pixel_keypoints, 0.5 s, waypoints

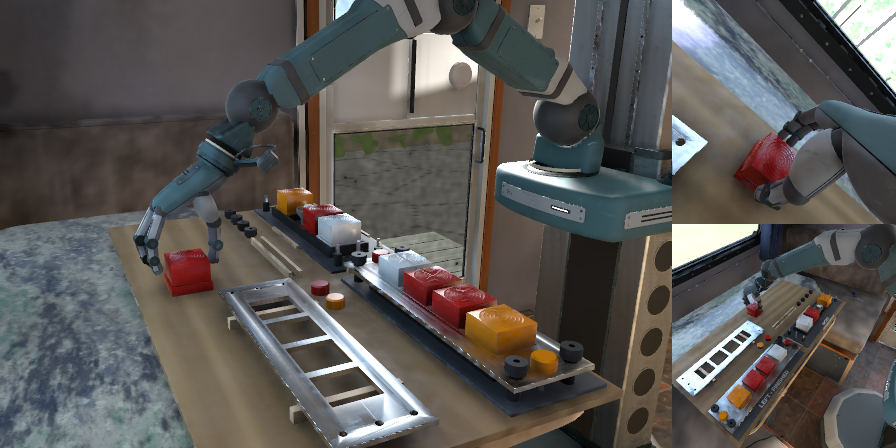R -215 49 877, 0 96 29, -90 12 -41, 64, tips 15 7 124, 24 86 125, 7 86 125. Base. Camera 681, 0 -95 -30

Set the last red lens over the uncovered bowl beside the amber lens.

R343427500373545497325556504t500509500i500492500m500492500 B500500500
